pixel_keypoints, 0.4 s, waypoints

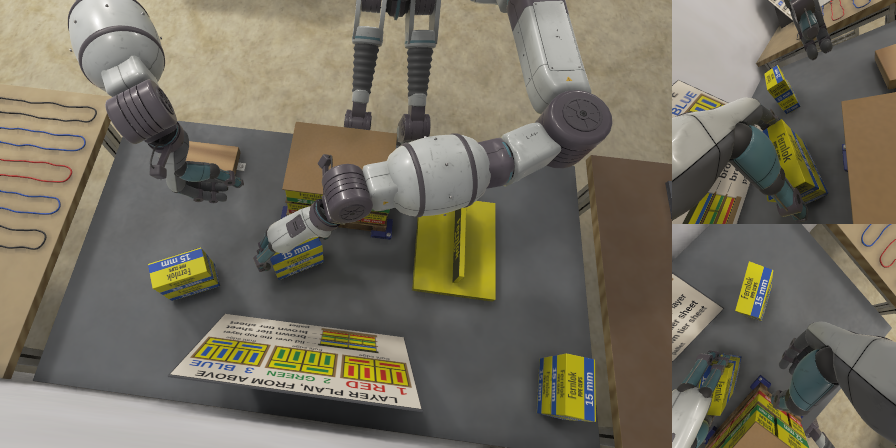R -233 -78 925, 73 23 64, -68 30 67, 43, tips 22 27 153, 30 90 155, 5 90 155. L -96 53 986, -1 37 93, 91 -37 16, 119, tips 21 18 150, 30 -132 152, 6 -130 154. Camera 1037, 1 -38 -93

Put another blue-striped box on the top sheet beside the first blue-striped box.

R324453464389468490356490490t500482500i500518500m500517500 L452506503485517503428552503t500491503i500504501m500506501
